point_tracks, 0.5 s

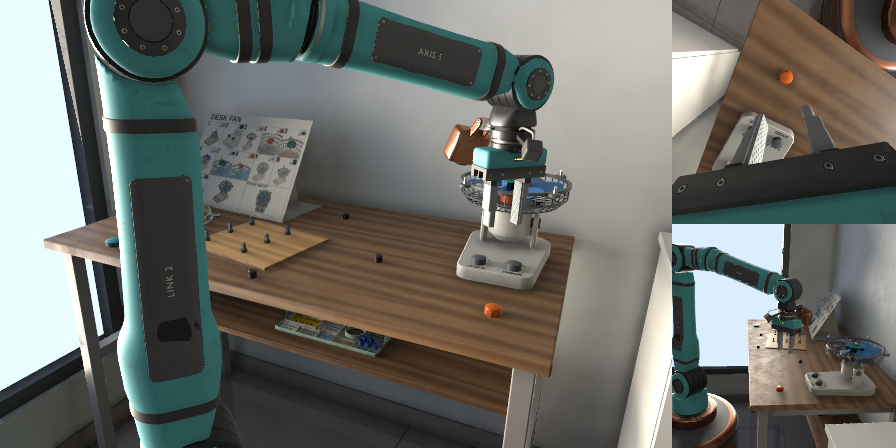R 286 -10 863, 0 95 32, -96 9 -25, 43. Base. Camera 441, 0 -95 -32
0: (509.6, 147.2, 0.825)
1: (517.9, 215.4, 0.871)
2: (485.7, 218.5, 0.855)
base: (0.000, 0.000, 0.000)

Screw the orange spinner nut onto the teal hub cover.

0: (501.5, 216.7, 0.848)
1: (504.7, 277.1, 0.904)
2: (483.5, 286.5, 0.867)
